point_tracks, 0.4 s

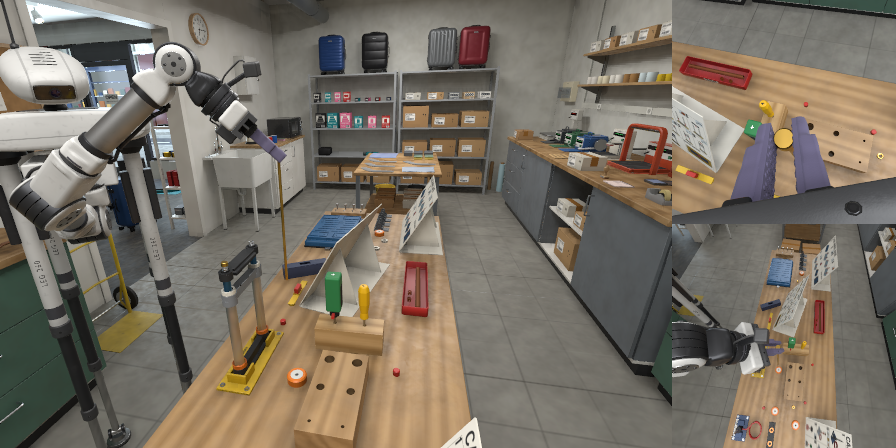R -113 -137 683, 69 60 41, 25 32 -91, 14. Base. Camera 685, -3 -94 -35
0: (226.7, 108.4, 0.635)
1: (276.1, 151.9, 0.699)
2: (277.9, 154.4, 0.668)
base: (0.000, 0.000, 0.000)

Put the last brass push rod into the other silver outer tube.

0: (208.1, 83.2, 0.677)
1: (254.6, 125.8, 0.750)
2: (257.0, 126.4, 0.733)
